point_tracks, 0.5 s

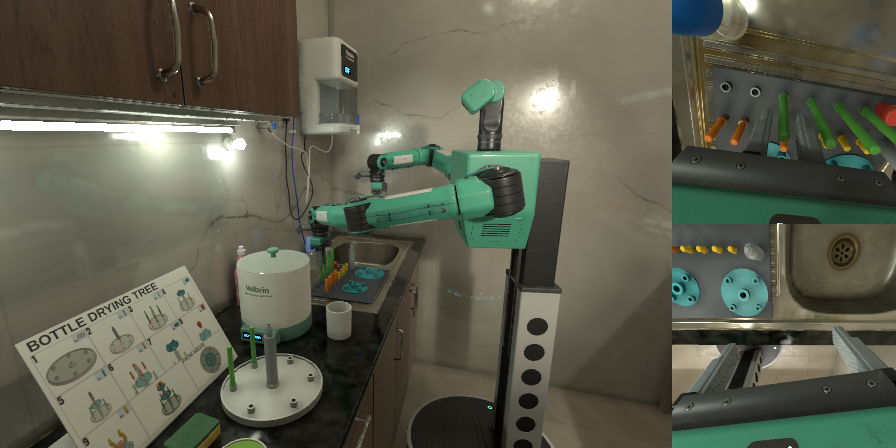R 190 -76 1668, 2 97 23, 16 -23 96, 110. L -62 164 1516, 2 97 24, 34 -23 91, 27. Base. Camera 609, -2 -97 -23
0: (376.2, 180.6, 1.640)
1: (375.3, 209.3, 1.606)
2: (376.7, 204.0, 1.730)
10: (319.4, 234.5, 1.488)
11: (322.2, 260.2, 1.537)
12: (318.0, 263.8, 1.495)
base: (0.000, 0.000, 0.000)

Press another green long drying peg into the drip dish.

0: (376.3, 180.6, 1.640)
1: (375.3, 209.2, 1.605)
2: (376.7, 203.9, 1.730)
10: (319.5, 235.1, 1.488)
11: (321.1, 261.8, 1.525)
12: (319.3, 263.4, 1.507)
